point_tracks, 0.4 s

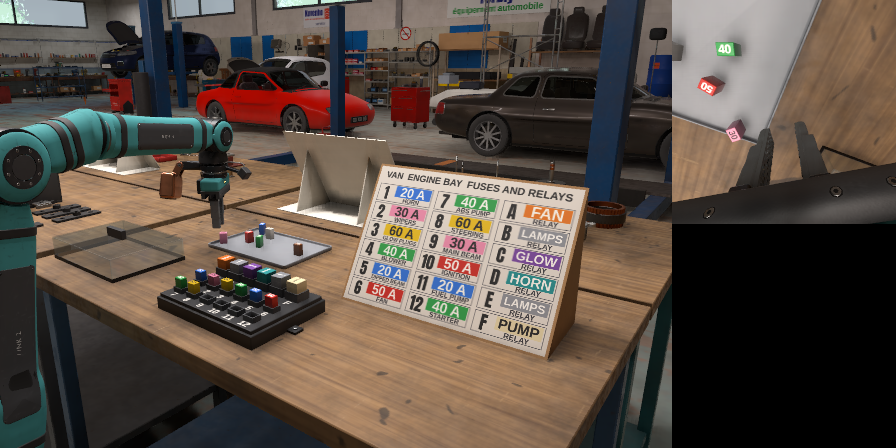R -307 -6 1426, 1 96 28, -5 28 -96, 25. Base. Camera 483, -1 -96 -28
0: (214.0, 175.5, 1.393)
1: (219.4, 218.5, 1.447)
2: (215.0, 223.2, 1.404)
base: (0.000, 0.000, 0.000)

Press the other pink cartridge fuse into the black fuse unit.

0: (218.6, 179.5, 1.470)
1: (222.6, 220.1, 1.526)
2: (220.8, 224.7, 1.483)
